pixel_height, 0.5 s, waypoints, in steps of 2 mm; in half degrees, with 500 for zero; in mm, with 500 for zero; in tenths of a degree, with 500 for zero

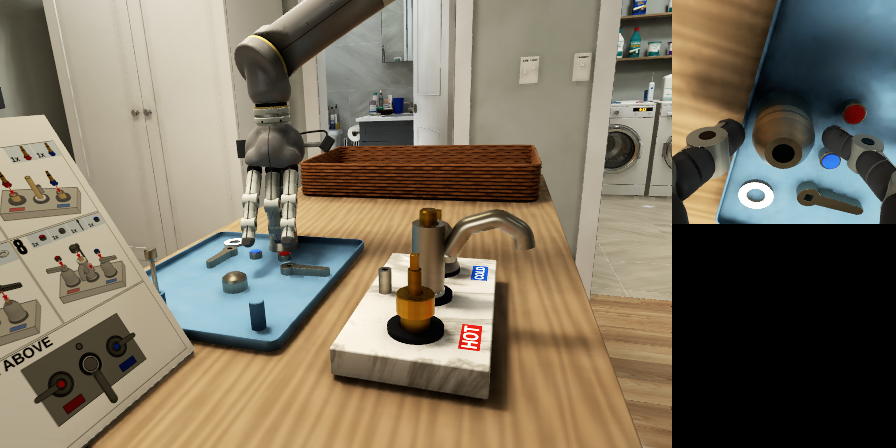R -108 228 805, 0 100 0, -6 0 -100, 61, tips 0 -43 176, 30 123 159, 0 41 178, -30 125 157. Base. Camera 1117, -1 28 96, 100 5 0

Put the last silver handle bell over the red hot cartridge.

R281224443500500500491t500505500i500503497m500495500r500500500 B499500500
